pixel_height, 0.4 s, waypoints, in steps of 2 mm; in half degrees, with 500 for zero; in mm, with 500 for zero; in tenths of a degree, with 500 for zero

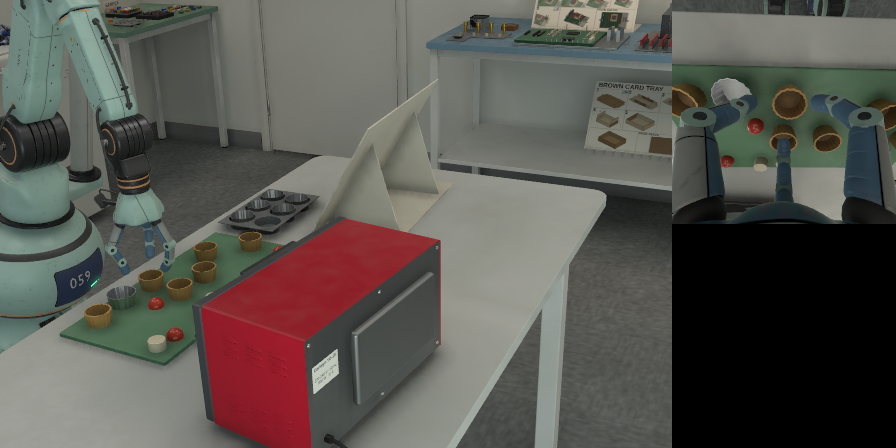R -398 700 1483, 1 100 1, 84 -1 55, 68, tips 0 -42 146, 37 21 146, -36 21 146. Base. Camera 1520, -2 40 92, 100 5 0

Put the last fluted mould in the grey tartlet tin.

R116281406499500501501t500501500i500500500m500501500 B500500500
